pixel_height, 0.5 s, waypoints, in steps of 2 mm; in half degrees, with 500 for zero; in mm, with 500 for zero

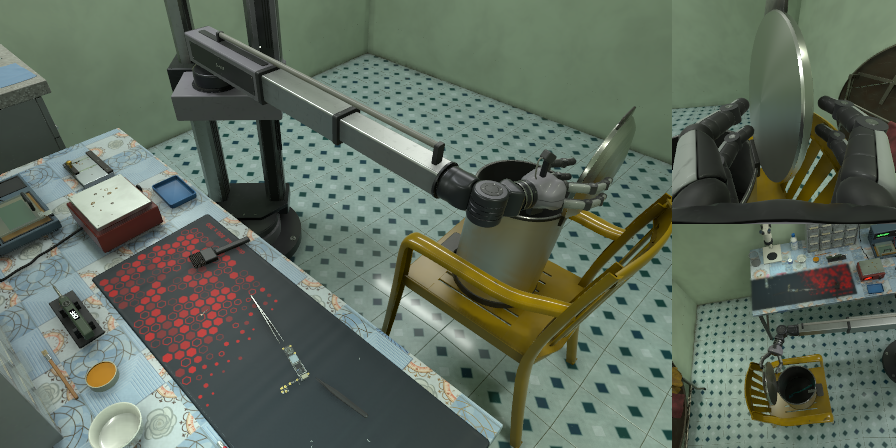R 520 583 769, 93 4 37, 37 -14 -92, 76, tips 18 -46 147, 18 46 147, -18 46 147, -18 -46 147. Camera 1457, 0 68 74, 100 0 0

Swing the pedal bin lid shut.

R564161444468502481501t500500500i500500500m500500500r500500500
